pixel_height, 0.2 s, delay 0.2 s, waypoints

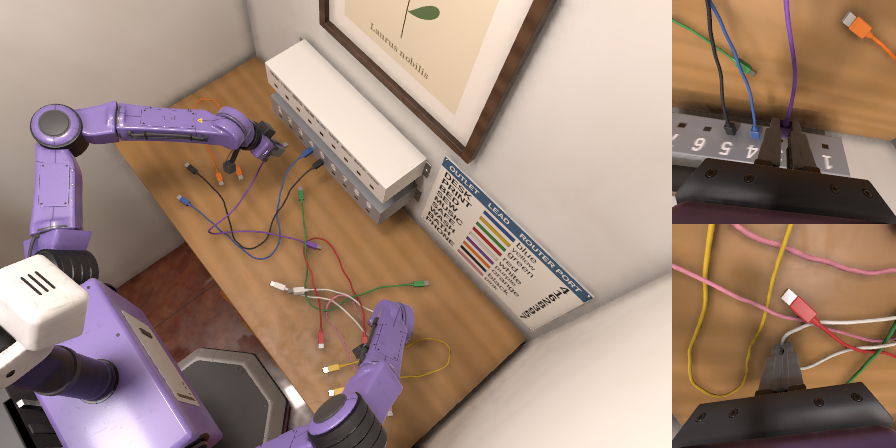R 142 1203 240, 7 99 8, -76 0 65, 4. L -142 1083 692, 39 87 31, -62 0 79, 14. Base. Camera 1220, 1 91 40, 100 -1 0

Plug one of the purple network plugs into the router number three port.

R387332016500500500496 L286145119500499499486 B500500500
